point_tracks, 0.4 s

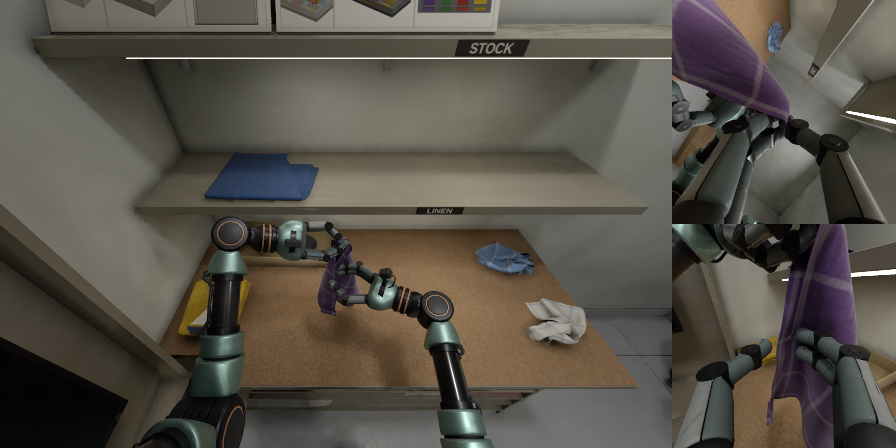R 5 135 639, -91 -25 33, 41 -61 68, 26, tips 0 -22 145, 12 21 147, -12 21 147. L 12 42 582, 94 7 33, 12 -98 -13, 0, tips 0 3 145, 12 -3 148, -12 1 145. Base. Head 0 42. Camera 1619, 0 -74 -67
0: (383.1, 292.7, 0.600)
1: (333.1, 283.4, 0.624)
2: (340.4, 269.7, 0.655)
3: (0.000, -0.022, 0.145)
4: (0.012, 0.021, 0.147)
5: (-0.012, 0.021, 0.147)
10: (287.9, 238.6, 0.542)
11: (340.8, 237.0, 0.581)
12: (339.7, 245.5, 0.583)
13: (0.000, 0.003, 0.145)
14: (0.012, -0.003, 0.148)
15: (-0.012, 0.001, 0.145)
base: (0.000, 0.000, 0.000)
head: (0.001, 0.734)

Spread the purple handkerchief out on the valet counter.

0: (380.3, 292.8, 0.602)
1: (330.4, 283.6, 0.625)
2: (338.0, 269.8, 0.656)
5: (-0.012, 0.021, 0.146)
10: (287.9, 238.6, 0.542)
11: (340.8, 237.0, 0.580)
12: (339.7, 245.5, 0.583)
13: (0.000, -0.022, 0.129)
14: (0.012, 0.020, 0.135)
15: (-0.012, 0.018, 0.135)
